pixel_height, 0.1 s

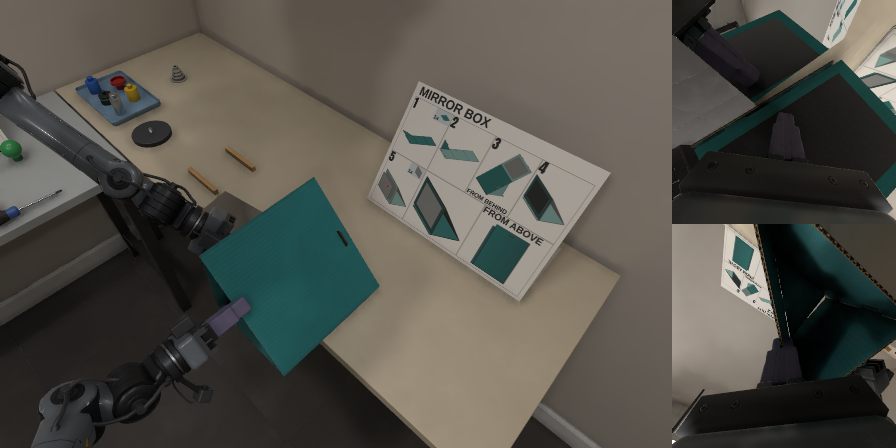R -166 664 372, 70 0 71, -50 71 50, 2. L -171 726 522, 80 57 -20, 59 -67 44, 0. Base. Camera 776, 0 76 65, 100 0 0

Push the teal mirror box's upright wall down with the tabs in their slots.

R239305109498499499498 L254259048500500500500 B500500500
